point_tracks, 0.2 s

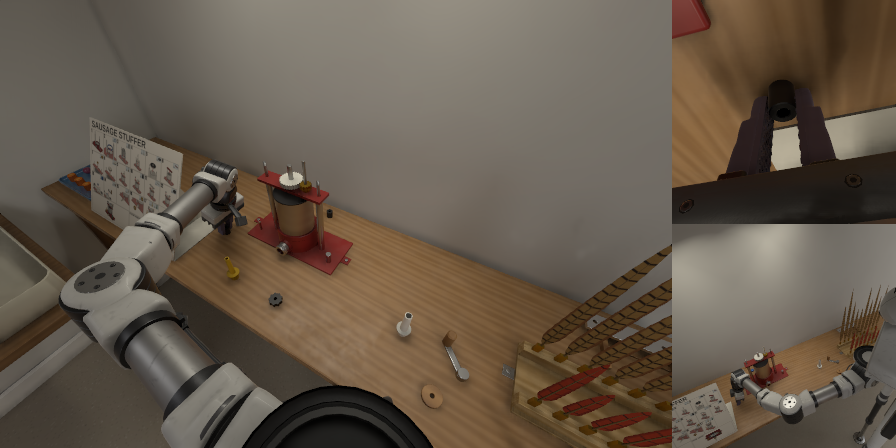R -337 11 833, -27 57 78, -51 60 -61, 18. Base. Camera 617, 0 -71 -70
0: (222.1, 201.9, 0.740)
1: (229.0, 222.9, 0.845)
2: (219.4, 230.6, 0.821)
base: (0.000, 0.000, 0.000)

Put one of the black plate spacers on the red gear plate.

0: (220.9, 197.9, 0.730)
1: (225.8, 221.4, 0.830)
2: (220.7, 225.5, 0.817)
